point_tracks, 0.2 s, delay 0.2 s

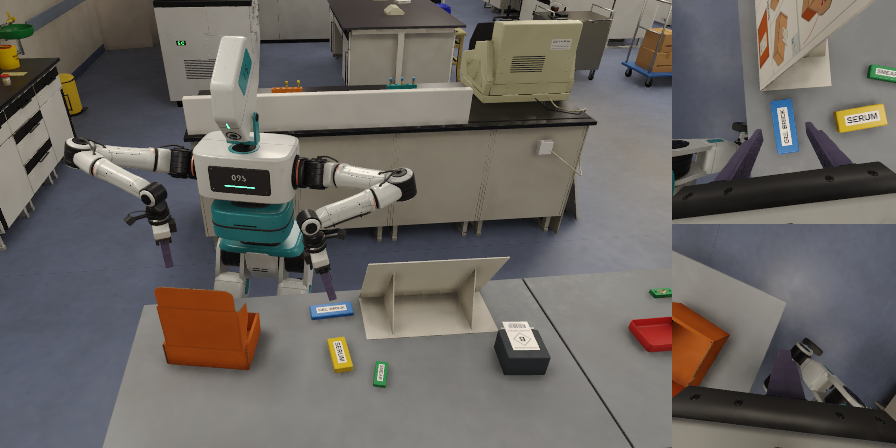R -546 128 1656, -1 83 55, -37 -51 78, 0. L -19 200 1611, 23 79 57, 17 54 -82, 79. Base. Camera 1164, 1 -83 -55
0: (161.1, 231.8, 1.590)
1: (168.2, 263.9, 1.648)
2: (167.5, 260.4, 1.664)
10: (319.5, 257.6, 1.543)
11: (331.5, 296.3, 1.570)
12: (326.6, 276.3, 1.651)
base: (0.000, 0.000, 0.000)

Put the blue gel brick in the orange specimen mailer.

0: (161.2, 231.8, 1.590)
1: (168.2, 263.9, 1.648)
2: (167.5, 260.4, 1.664)
10: (320.5, 277.6, 1.585)
11: (332.2, 314.9, 1.613)
12: (327.4, 294.4, 1.694)
